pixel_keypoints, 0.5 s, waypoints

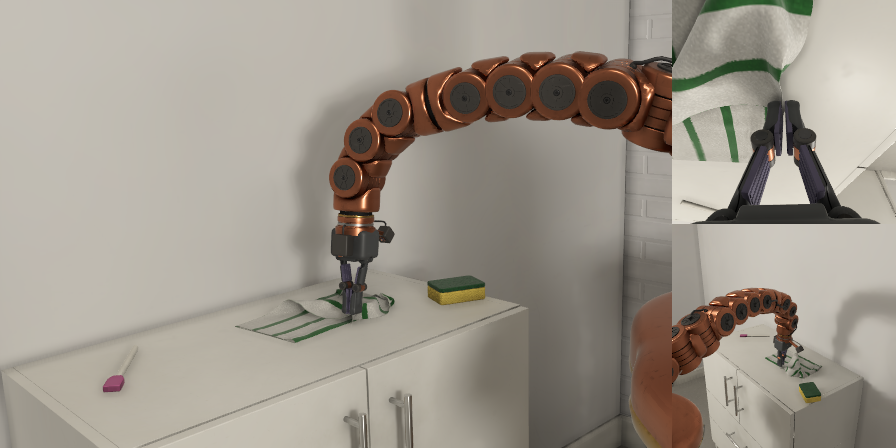R 28 142 1382, -4 99 9, 81 9 -58, 2. Camera 449, -5 -98 -20

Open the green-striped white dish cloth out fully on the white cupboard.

R545536489541639483551639490
